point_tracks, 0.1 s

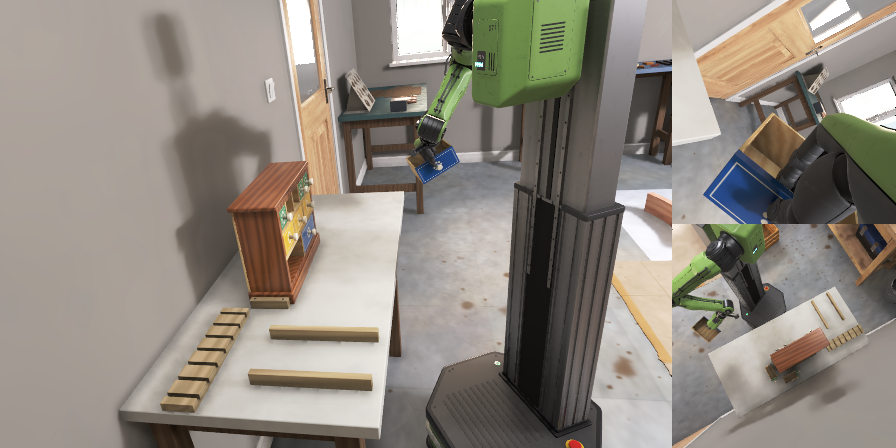R 325 -211 1527, 47 60 65, -35 -54 76, 2, tips 16 38 124, 21 55 126, 5 54 125, -12 54 121. Base. Camera 663, -11 -90 -42
0: (418.0, 135.3, 1.450)
1: (432.1, 162.3, 1.519)
2: (428.8, 159.5, 1.536)
3: (0.016, 0.038, 0.124)
4: (0.021, 0.055, 0.126)
5: (0.005, 0.054, 0.125)
6: (-0.012, 0.054, 0.121)
base: (0.000, 0.000, 0.000)

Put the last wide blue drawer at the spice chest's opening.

0: (417.7, 135.1, 1.449)
1: (431.8, 161.9, 1.519)
2: (428.8, 159.3, 1.535)
3: (0.019, 0.071, 0.108)
4: (0.019, 0.032, 0.116)
5: (0.005, 0.045, 0.120)
6: (-0.012, 0.051, 0.120)
base: (-0.008, 0.000, 0.067)
